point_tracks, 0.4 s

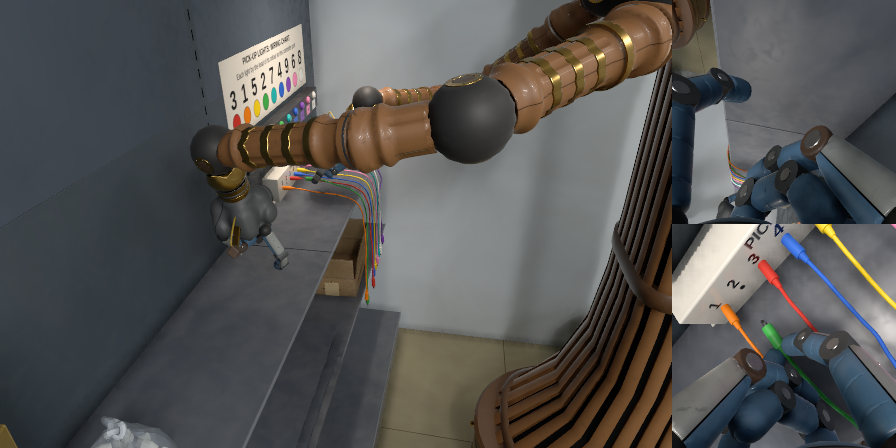R -57 -140 1503, -50 69 53, 83 55 8, 0, tips 0 27 137, 11 0 178, 0 -24 93, -10 -1 178. L -157 52 1039, 14 61 78, -68 63 -38, 0, tips 0 -30 135, 55 0 179, 0 24 85, -54 0 179. Base. Camera 1641, -5 -88 -48
0: (336.3, 146.2, 1.439)
1: (313.5, 174.8, 1.502)
2: (319.0, 178.5, 1.503)
3: (0.000, 0.027, 0.137)
4: (0.011, 0.000, 0.178)
5: (0.000, -0.024, 0.093)
6: (-0.010, -0.001, 0.178)
10: (243.0, 211.4, 0.946)
11: (255.9, 250.9, 1.035)
12: (263.0, 244.7, 1.043)
13: (0.000, -0.030, 0.135)
14: (0.055, 0.000, 0.179)
15: (0.000, 0.024, 0.085)
16: (-0.054, 0.000, 0.179)
base: (0.000, 0.000, 0.000)

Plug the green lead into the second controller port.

0: (326.6, 151.1, 1.453)
1: (304.0, 179.2, 1.515)
2: (309.5, 182.9, 1.517)
3: (0.000, 0.034, 0.123)
4: (-0.004, 0.001, 0.169)
5: (0.000, -0.023, 0.104)
6: (0.004, -0.002, 0.169)
13: (0.000, -0.034, 0.126)
15: (0.000, 0.024, 0.089)
16: (-0.055, 0.000, 0.179)
